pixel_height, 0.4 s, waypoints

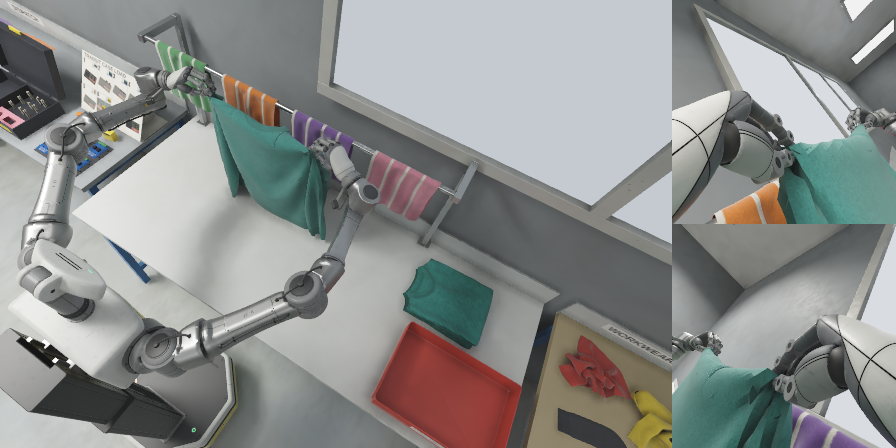R 27 866 823, -57 42 71, -26 -91 33, 0, tips 19 50 132, 27 60 135, 7 60 136, -12 54 132. L -347 866 1049, 89 42 -17, -41 91 8, 0, tips 19 -52 131, 27 -61 135, 6 -57 134, -12 -55 132. Base. Camera 1461, 9 84 53, 99 -11 0

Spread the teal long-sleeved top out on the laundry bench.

R307167545497499498500t504533480i494477489m499487493r500500500 L204110545501501504500t504470481i494522489m500510495r500500500
